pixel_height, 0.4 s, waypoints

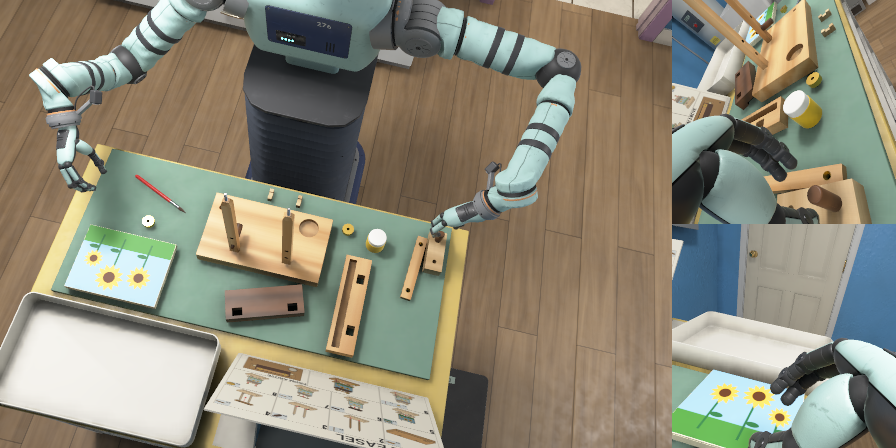R -398 1130 582, 53 79 -31, -35 -13 -93, 33, tips 13 16 104, 20 62 105, 6 62 105. L 357 1205 530, 0 100 0, 95 0 31, 34, tips 12 -16 104, 20 -63 105, 6 -62 105. Base. Camera 1312, 8 91 40, 100 -9 0

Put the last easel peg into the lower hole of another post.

R095177182500500500501t500500500m500501500 L442232081500500500501t500500500 B500500500
